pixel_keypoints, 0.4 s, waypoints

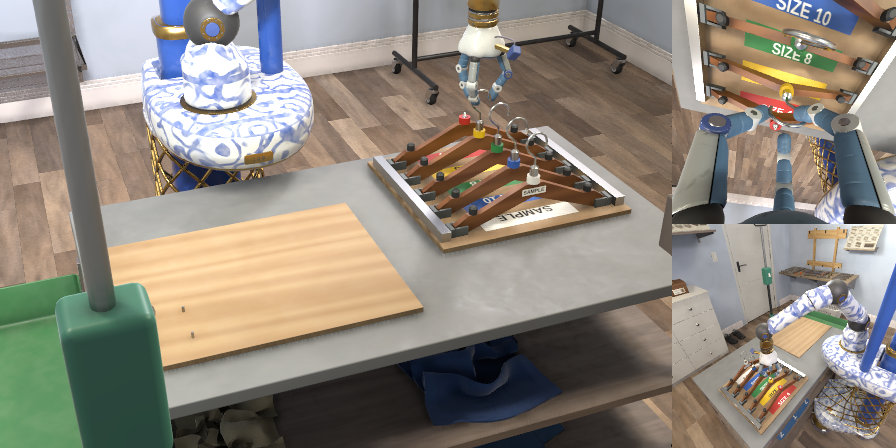R 288 -261 1899, 2 86 51, -100 7 -6, 34, tips 0 -26 146, 20 10 145, -23 13 147. Base. Camera 921, -2 -86 -51

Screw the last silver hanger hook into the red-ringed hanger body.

R643222498654303503625311493t500494501i504510501m495503500 B500500500
